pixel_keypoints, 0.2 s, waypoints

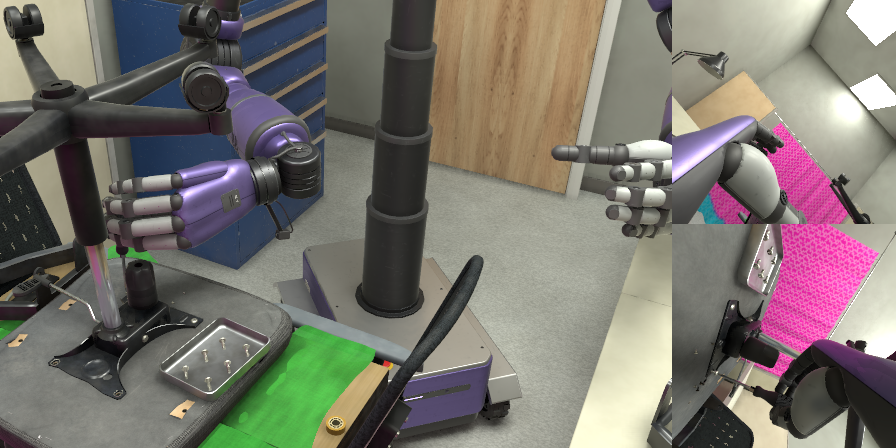R -384 -3 1336, -97 4 23, -19 41 -89, 26, tips 26 55 217, 37 106 219, 7 109 219, -22 105 212, -48 107 191. L 411 -93 1187, -99 -5 -16, -14 -30 94, 168, tips 26 18 216, 37 -182 218, 7 -183 219, -22 -184 213, -49 -181 180. Camera 1605, 2 -86 -52

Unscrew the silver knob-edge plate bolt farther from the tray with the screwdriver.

R350493501292492496285502506t501528491i499482494m500494498r501497499l500501500 L820419500
